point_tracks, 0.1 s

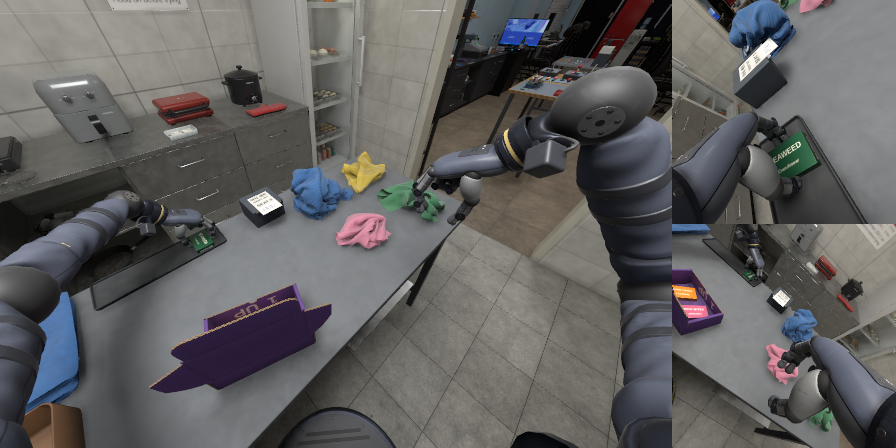R 188 -23 415, 0 72 70, -75 -46 47, 41, tips 15 19 124, 23 75 125, 6 75 125, -10 41 66, -21 39 59. L -450 50 746, -1 72 70, -74 47 -48, 50, tips 15 -13 124, 24 -78 126, 7 -78 125, -9 -40 59, -21 -40 53. Base. Camera 1419, 0 -72 -70
0: (462.3, 149.1, 0.331)
1: (453.2, 217.9, 0.400)
2: (421.3, 203.7, 0.429)
3: (0.015, 0.019, 0.124)
4: (0.023, 0.075, 0.125)
5: (0.006, 0.075, 0.125)
6: (-0.010, 0.041, 0.066)
7: (-0.021, 0.039, 0.059)
10: (183.1, 211.0, 0.662)
11: (188.8, 243.5, 0.729)
12: (210.6, 233.0, 0.763)
13: (0.015, -0.013, 0.124)
14: (0.024, -0.078, 0.126)
15: (0.007, -0.078, 0.125)
16: (-0.009, -0.040, 0.059)
17: (-0.021, -0.040, 0.053)
base: (0.000, 0.000, 0.000)

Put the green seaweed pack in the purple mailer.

0: (461.8, 149.0, 0.332)
1: (452.9, 217.8, 0.401)
2: (421.0, 203.6, 0.429)
3: (0.015, 0.020, 0.124)
4: (0.023, 0.076, 0.125)
10: (183.4, 211.5, 0.663)
11: (191.4, 242.8, 0.734)
12: (208.6, 234.5, 0.760)
13: (0.016, -0.025, 0.124)
14: (0.023, -0.072, 0.125)
15: (0.006, -0.072, 0.124)
16: (-0.010, -0.042, 0.057)
17: (-0.021, -0.040, 0.052)
